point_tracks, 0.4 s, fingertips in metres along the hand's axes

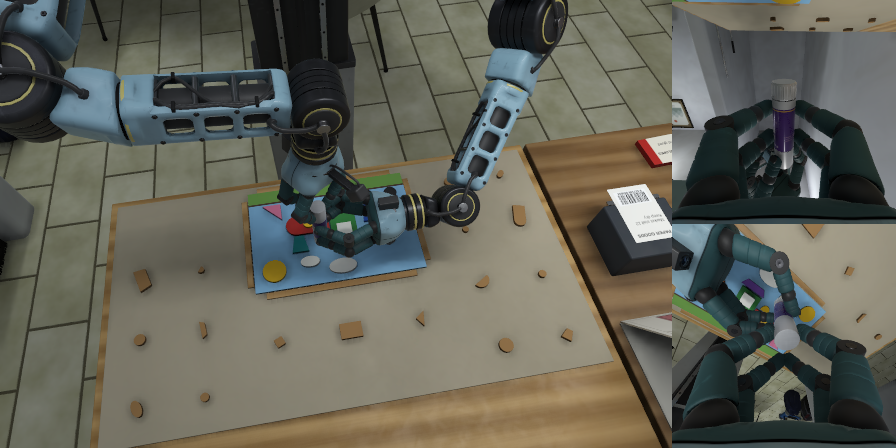R -40 -33 725, -9 49 87, -66 63 -42, 16, tips 18 -14 128, 19 18 130, -19 4 130, -19 -4 129. L -22 4 764, -99 16 -5, 16 85 -50, 16, tips 19 16 130, 19 -17 130, -19 -16 130, -19 16 131. Base. Camera 805, -2 -50 -86
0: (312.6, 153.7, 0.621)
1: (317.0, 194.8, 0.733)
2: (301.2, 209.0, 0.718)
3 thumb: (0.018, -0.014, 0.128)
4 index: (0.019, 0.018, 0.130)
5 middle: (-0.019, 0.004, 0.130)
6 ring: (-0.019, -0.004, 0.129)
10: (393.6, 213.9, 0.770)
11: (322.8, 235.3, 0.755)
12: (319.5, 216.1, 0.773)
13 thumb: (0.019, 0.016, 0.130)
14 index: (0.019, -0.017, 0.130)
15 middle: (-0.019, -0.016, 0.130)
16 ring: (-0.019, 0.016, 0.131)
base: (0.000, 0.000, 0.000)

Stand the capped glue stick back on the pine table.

0: (312.3, 153.2, 0.620)
1: (313.9, 197.3, 0.729)
2: (304.3, 205.8, 0.720)
3 thumb: (0.019, 0.003, 0.121)
4 index: (0.019, -0.012, 0.115)
5 middle: (-0.019, -0.022, 0.111)
6 ring: (-0.019, 0.021, 0.111)
10: (394.1, 214.2, 0.772)
11: (324.2, 239.5, 0.753)
12: (319.5, 212.7, 0.779)
13 thumb: (0.019, 0.025, 0.131)
14 index: (0.019, -0.025, 0.131)
15 middle: (-0.019, -0.024, 0.131)
16 ring: (-0.019, 0.025, 0.131)
